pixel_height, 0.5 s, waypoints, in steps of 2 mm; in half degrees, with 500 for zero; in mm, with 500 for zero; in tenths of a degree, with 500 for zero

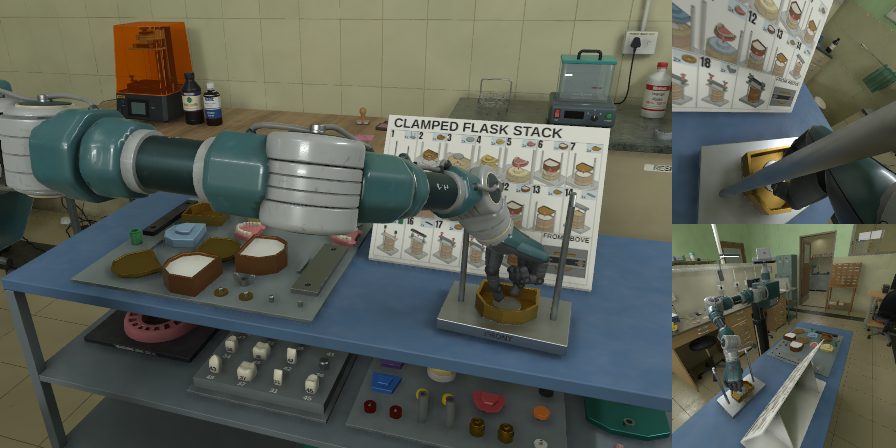R 271 488 796, 0 100 -1, 91 0 41, 7, tips 15 30 124, 16 61 125, 6 44 73, -10 40 65, -22 39 59. Base. Camera 1397, -1 41 91, 100 2 0

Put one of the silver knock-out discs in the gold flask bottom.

R507296450501500501501t500500501i500502501m500500501r500500500l501500500 B500500500
